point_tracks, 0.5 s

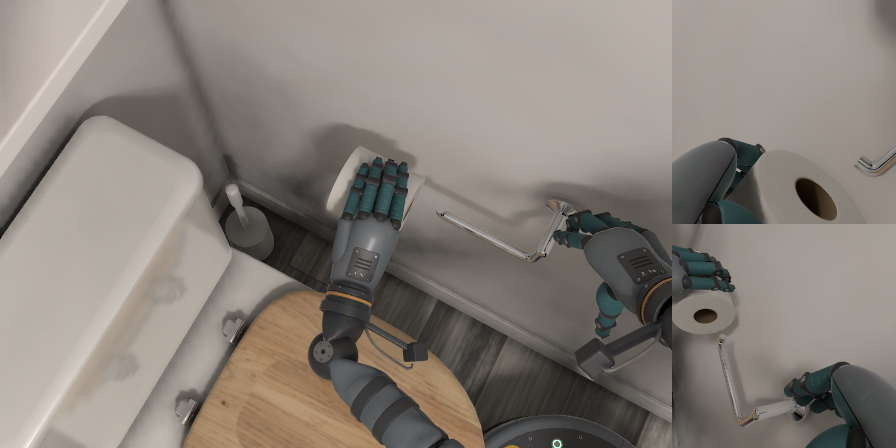R 285 65 832, 0 28 96, -28 -92 27, 96, tips 15 -12 123, 21 106 124, 4 106 125, -13 107 122, -28 104 102. L 66 -31 979, 14 -64 75, -27 71 66, 94, tips 15 7 125, 21 -103 124, 4 -101 126, -13 -101 123, -28 -99 105. Camera 1655, 1 -28 -96
0: (623.4, 254.4, 0.717)
1: (602.3, 328.1, 0.816)
2: (564.5, 233.0, 0.848)
3: (0.015, -0.012, 0.123)
4: (0.021, 0.106, 0.124)
5: (0.004, 0.106, 0.125)
6: (-0.013, 0.107, 0.122)
7: (-0.028, 0.104, 0.102)
10: (375.0, 260.4, 0.889)
11: (371.3, 229.3, 1.017)
12: (397.5, 168.0, 0.942)
13: (0.015, 0.007, 0.125)
14: (0.021, -0.103, 0.124)
15: (0.004, -0.101, 0.126)
16: (-0.013, -0.101, 0.123)
17: (-0.028, -0.099, 0.105)

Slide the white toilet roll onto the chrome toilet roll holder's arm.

0: (623.7, 254.5, 0.717)
1: (602.4, 328.1, 0.816)
2: (564.6, 233.0, 0.848)
10: (400.7, 257.8, 0.902)
11: (395.5, 223.9, 1.024)
12: (420.3, 171.2, 0.959)
13: (0.015, -0.010, 0.127)
14: (0.020, -0.098, 0.126)
15: (0.004, -0.088, 0.126)
16: (-0.012, -0.097, 0.124)
